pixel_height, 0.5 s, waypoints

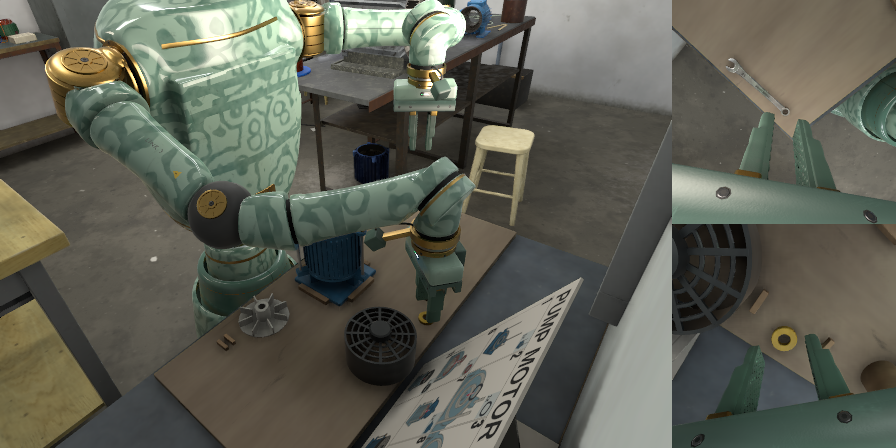R 120 504 475, 0 100 0, -18 0 98, 39. L 149 367 778, -1 100 0, -99 -1 10, 19. Base. Camera 553, -3 58 81, 100 5 0

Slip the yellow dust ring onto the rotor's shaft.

R426313026 L419142187500500500500 B500500500
